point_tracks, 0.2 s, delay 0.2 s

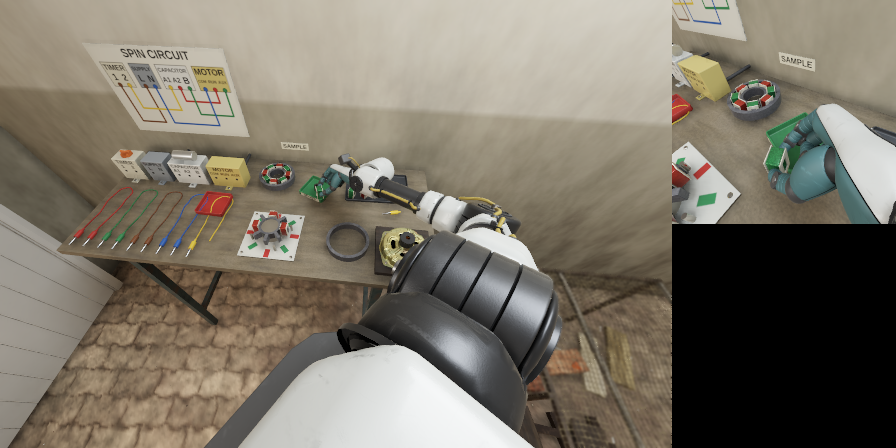R -49 -115 849, -66 57 48, -24 -77 59, 11, tips 15 29 124, 15 65 125, 7 45 62, -10 42 56, -22 42 51. Base. Head -49 52. Camera 685, 0 -61 -79
0: (344.9, 164.1, 0.791)
1: (321.4, 191.8, 0.840)
2: (319.5, 185.5, 0.858)
3: (0.015, 0.029, 0.124)
4: (0.015, 0.065, 0.125)
5: (0.007, 0.045, 0.062)
6: (-0.010, 0.042, 0.056)
7: (-0.022, 0.042, 0.051)
base: (0.000, 0.000, 0.000)
head: (-0.859, 0.908)

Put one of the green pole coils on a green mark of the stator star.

0: (319.6, 171.5, 0.776)
1: (300.4, 203.4, 0.814)
2: (297.6, 199.5, 0.824)
3: (0.016, 0.042, 0.120)
4: (0.017, 0.052, 0.121)
6: (-0.010, 0.042, 0.057)
7: (-0.021, 0.042, 0.051)
